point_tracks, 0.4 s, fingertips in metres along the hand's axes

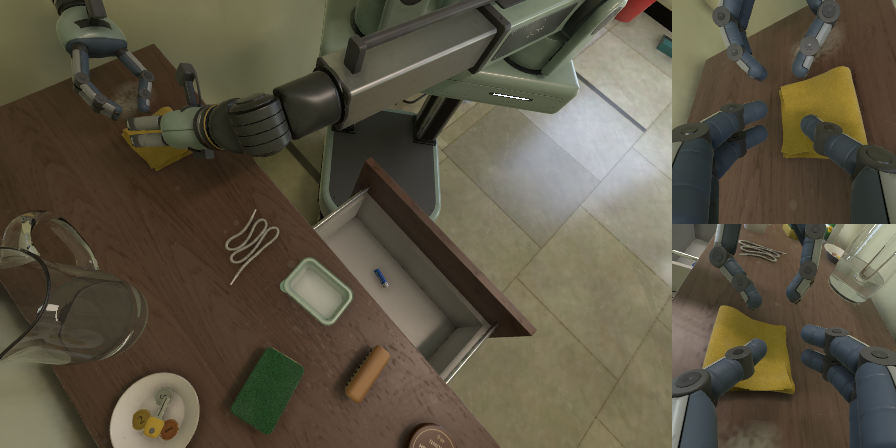R -347 -197 529, 37 91 18, -63 39 -67, 28, tips 0 -23 146, 12 22 146, -12 22 147. L -292 -151 517, -82 -13 55, 56 -29 77, 27, tips 0 23 146, 12 -22 147, -12 -21 147. Camera 759, 14 -36 -92
0: (89.7, 31.0, 0.508)
1: (141.4, 102.7, 0.545)
2: (110.5, 106.7, 0.513)
3 thumb: (0.000, -0.023, 0.146)
4 index: (0.012, 0.022, 0.146)
5 middle: (-0.012, 0.022, 0.147)
10: (199.1, 127.7, 0.451)
11: (169.6, 129.0, 0.536)
12: (140.5, 131.0, 0.499)
13 thumb: (0.000, 0.023, 0.146)
14 index: (0.012, -0.022, 0.147)
15 middle: (-0.012, -0.021, 0.147)

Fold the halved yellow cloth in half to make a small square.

0: (94.6, 24.8, 0.469)
1: (152.1, 103.1, 0.549)
2: (118.5, 113.0, 0.517)
3 thumb: (0.000, -0.027, 0.146)
4 index: (0.012, 0.026, 0.146)
5 middle: (-0.012, 0.026, 0.147)
10: (257.7, 136.9, 0.444)
11: (213.7, 141.8, 0.524)
12: (185.0, 141.9, 0.479)
13 thumb: (0.000, 0.026, 0.146)
14 index: (0.012, -0.025, 0.147)
15 middle: (-0.012, -0.025, 0.147)
